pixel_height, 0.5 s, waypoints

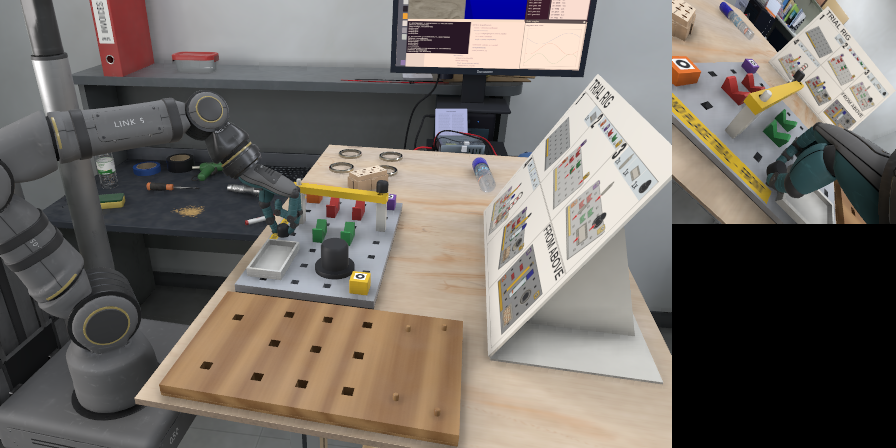R -90 400 795, 3 100 0, 97 -3 -23, 6, tips 13 26 105, 13 52 105, 6 38 53. Base. Camera 438, 0 44 90, 100 1 0

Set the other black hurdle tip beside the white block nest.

R282230032500500500494t501512496i502488496m500500500
